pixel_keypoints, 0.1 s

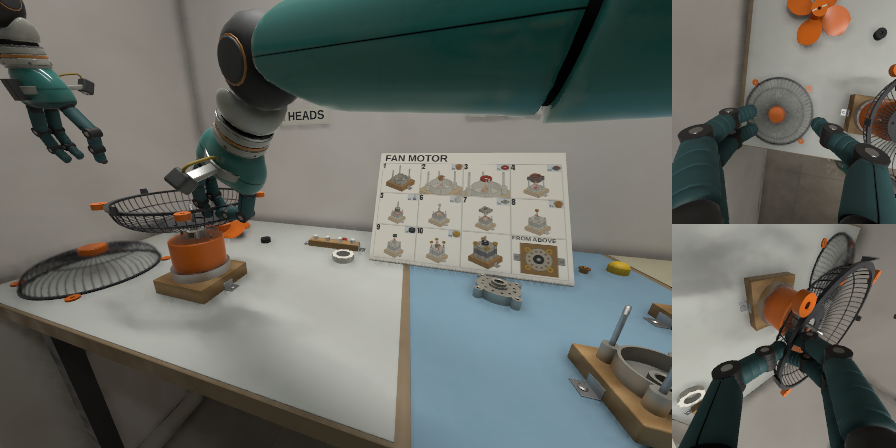R -186 -22 357, -53 50 68, -75 -65 -10, 0, tips 0 -5 143, 12 9 148, -12 5 144. L -520 -144 463, -1 83 56, 97 13 -18, 60, tips 0 39 145, 12 -38 147, -12 -38 147. Base. Head 28 17. Camera 258, 0 -96 -29

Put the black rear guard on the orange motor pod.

R401404502388488502378476501t500529481i500480490m500463468 L207294500265397498234393501t500500500i500500500m500500500
